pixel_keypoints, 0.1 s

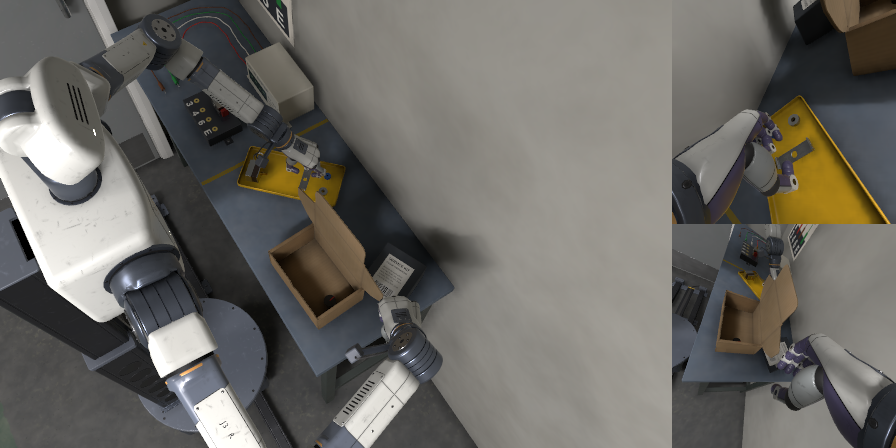R 106 213 1181, -1 43 90, -9 -90 42, 24, tips 15 27 124, 21 66 125, 5 66 125, -12 67 122, -27 69 109. L -87 -141 1617, -2 43 90, -97 -22 9, 20, tips 17 -22 107, 17 -72 108, 6 -43 74, -10 -40 66, -21 -39 60. Base. Camera 2230, 2 -43 -90

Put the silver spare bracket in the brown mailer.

R556626500551665501549638499t500500500i500500500m500500500r500500500l500500500 L467392501461423502477428501t500500500i500501500m500500499r500500500l500500499 B500500500
